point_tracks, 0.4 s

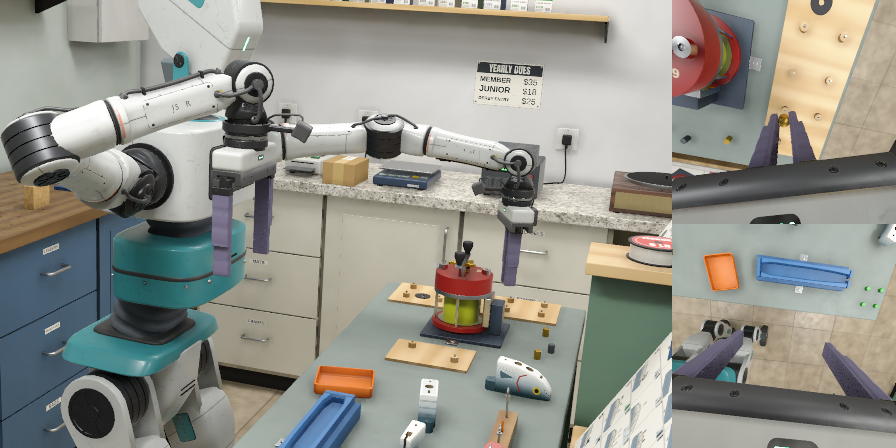R -140 48 1409, -5 97 23, -33 20 -92, 128. L 374 118 2046, -6 97 23, -5 -24 97, 16. Base. Camera 654, 5 -97 -23
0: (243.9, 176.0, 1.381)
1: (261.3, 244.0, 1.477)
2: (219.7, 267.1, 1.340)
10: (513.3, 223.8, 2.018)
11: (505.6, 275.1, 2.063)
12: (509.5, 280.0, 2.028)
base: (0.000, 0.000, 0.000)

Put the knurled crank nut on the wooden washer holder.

0: (243.9, 176.0, 1.381)
1: (261.2, 244.0, 1.477)
2: (219.6, 267.1, 1.340)
10: (512.1, 242.9, 2.030)
11: (506.2, 294.1, 2.071)
12: (507.3, 297.9, 2.044)
